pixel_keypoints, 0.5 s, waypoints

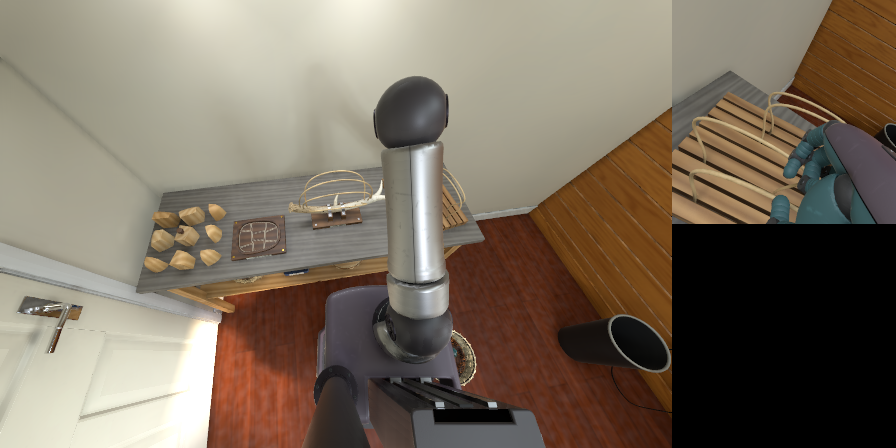R 308 -168 866, -11 29 95, 95 -25 18, 9, tips 18 30 106, 18 64 108, 6 44 74, -10 40 66, -22 39 59. Base. Head 0 60. Camera 864, 0 -50 -87

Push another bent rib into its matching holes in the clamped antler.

R591421533574443531577442528t500499500i500500500m500500500r500500500l501501499 B500500500
